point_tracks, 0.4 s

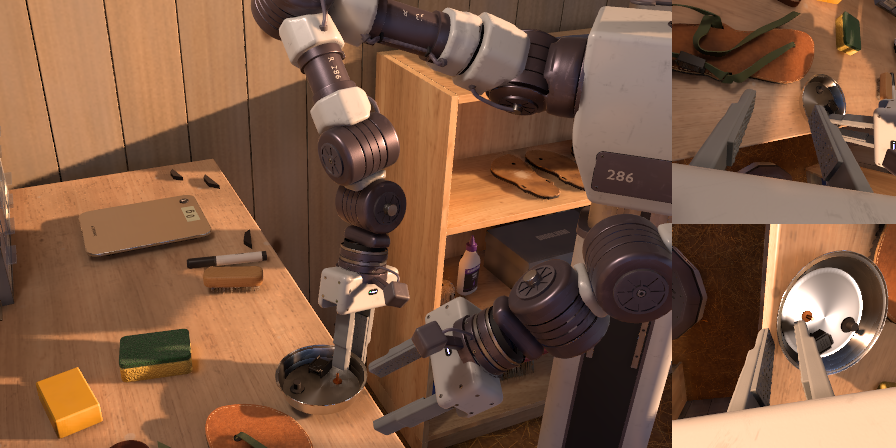R 17 194 986, -12 98 18, -67 5 -74, 24. L 49 192 802, -72 49 49, -4 -74 68, 60. Camera 1543, 0 -88 -48
0: (358.8, 280.8, 0.964)
1: (357.7, 362.7, 1.002)
2: (336.7, 369.1, 0.970)
10: (466.9, 352.7, 0.743)
11: (376.2, 365.2, 0.829)
12: (382.0, 430.0, 0.775)

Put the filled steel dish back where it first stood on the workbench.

0: (358.9, 282.3, 0.965)
1: (352.3, 366.0, 0.994)
2: (342.6, 368.9, 0.979)
10: (467.8, 352.5, 0.743)
11: (376.9, 365.0, 0.829)
12: (382.8, 429.7, 0.775)
